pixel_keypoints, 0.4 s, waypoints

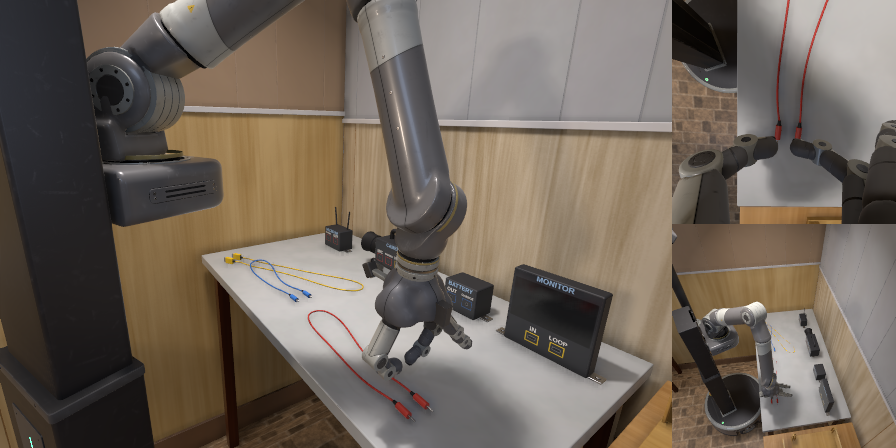R 108 230 596, -4 92 38, 81 -20 56, 14, tips 0 -19 158, 30 123 159, 0 18 160, -30 123 159. Base. Camera 462, 2 -96 -27

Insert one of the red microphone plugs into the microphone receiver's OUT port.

R573641497557739495574725497t500500500i500503497m500500500r500503497 B500500500
